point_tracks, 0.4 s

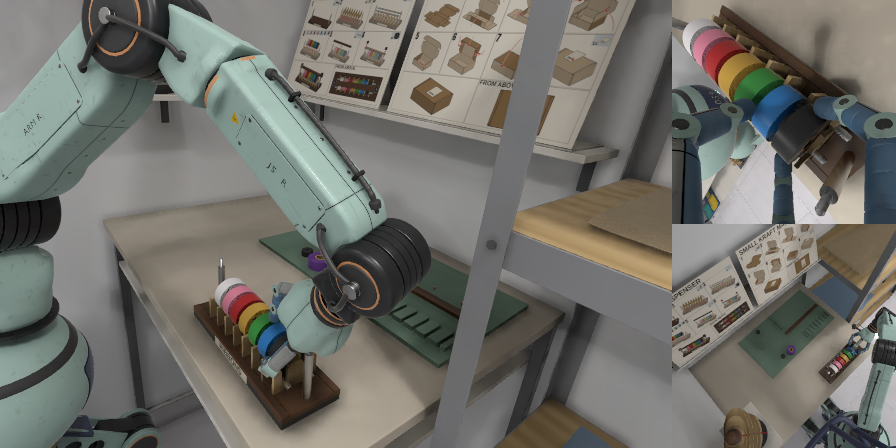R -70 163 575, -44 49 75, 42 85 -31, 59, tips 0 -37 147, 33 18 147, -33 18 147. Base. Camera 450, 8 -92 -37
0: (321.2, 311.0, 0.485)
1: (274.8, 313.2, 0.587)
2: (296.4, 366.1, 0.563)
3: (0.000, -0.037, 0.147)
4: (0.033, 0.018, 0.147)
5: (-0.033, 0.018, 0.147)
base: (0.000, 0.000, 0.000)

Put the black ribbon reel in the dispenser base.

0: (320.6, 309.8, 0.487)
1: (274.1, 311.5, 0.590)
2: (296.4, 365.9, 0.564)
3: (0.000, -0.047, 0.147)
4: (0.031, 0.024, 0.145)
5: (-0.030, 0.024, 0.145)
